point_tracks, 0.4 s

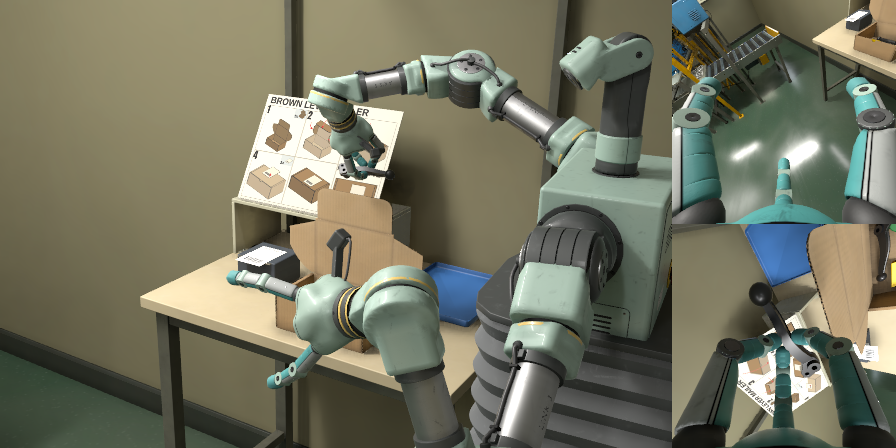R 66 -129 1860, 33 55 77, -94 30 19, 11, tips 0 -11 145, 17 9 147, -10 4 145. L -70 120 1084, -59 12 80, 73 -34 59, 142, tips 0 82 147, 71 -41 147, -71 -41 147. Base. Camera 1703, 1 -94 -33
0: (347.8, 130.6, 1.768)
1: (371.4, 162.9, 1.858)
2: (358.2, 167.2, 1.863)
3: (0.000, -0.011, 0.145)
4: (0.017, 0.009, 0.147)
5: (-0.010, 0.004, 0.145)
10: (335.7, 312.8, 0.988)
11: (326.6, 291.6, 1.132)
12: (230.0, 342.6, 1.035)
13: (0.000, 0.082, 0.147)
14: (0.071, -0.041, 0.147)
15: (-0.071, -0.041, 0.147)
base: (0.000, 0.000, 0.000)

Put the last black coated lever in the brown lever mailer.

0: (318.1, 151.1, 1.762)
1: (338.7, 191.1, 1.840)
2: (330.0, 193.5, 1.842)
3: (0.001, -0.010, 0.144)
4: (-0.002, -0.001, 0.136)
5: (0.000, 0.009, 0.142)
10: (336.0, 312.6, 0.988)
11: (326.9, 291.5, 1.132)
12: (230.3, 342.2, 1.036)
